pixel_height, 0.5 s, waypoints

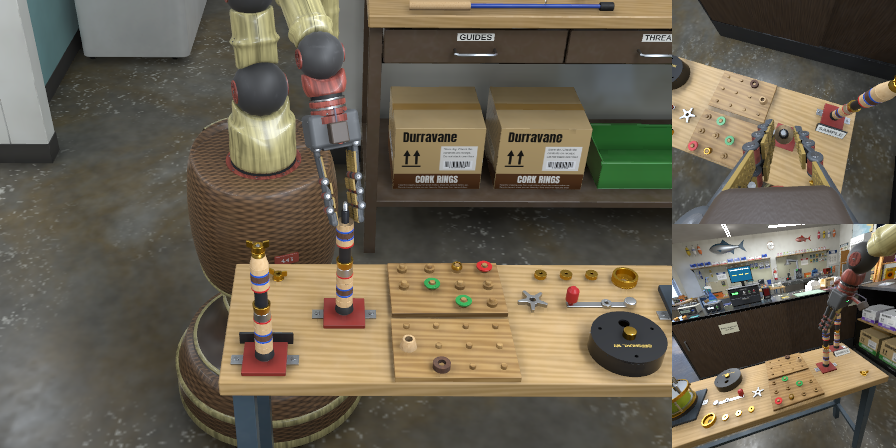R 17 911 1285, 15 90 -42, -94 0 -35, 30. Base. Camera 1153, 0 59 81, 100 0 0

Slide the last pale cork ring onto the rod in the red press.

R343211242500500500513 B500500500
